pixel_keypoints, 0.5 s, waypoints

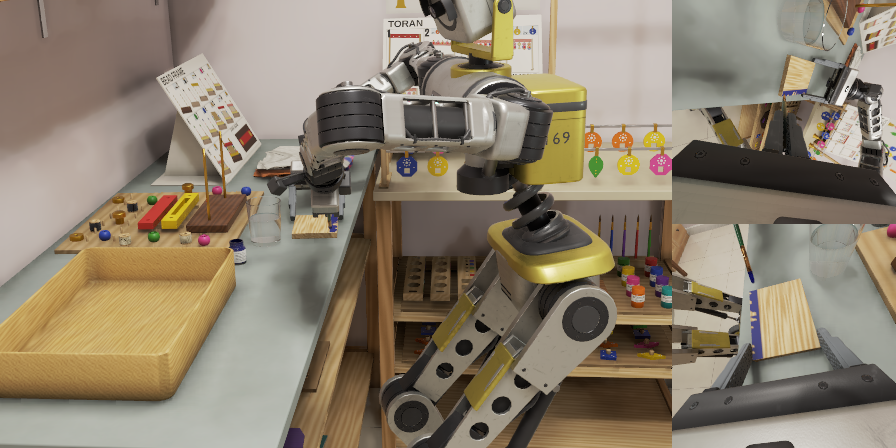R -40 -22 1938, 0 87 -50, -100 2 4, 89. L -15 -35 1713, 4 37 93, -1 -93 38, 5. Base. Camera 591, -4 -95 -31

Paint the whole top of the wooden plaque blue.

R481412500504482500456484500 L488410556490444552490457553 B500500500
